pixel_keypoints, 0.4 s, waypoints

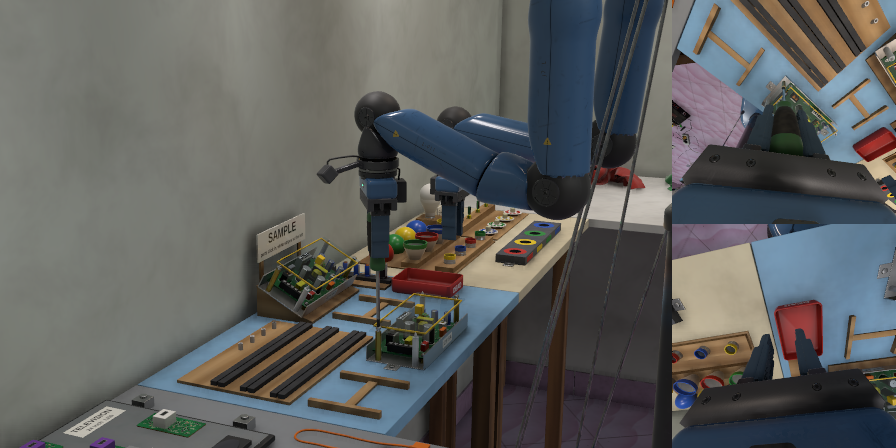R 242 16 2090, 1 97 24, -42 22 -88, 32. L 71 39 1682, 1 97 24, -11 -24 96, 31. Base. Camera 650, -1 -97 -24

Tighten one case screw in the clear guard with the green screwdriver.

R616426500618506500611514500 L542429500536531489546534511 B500500500
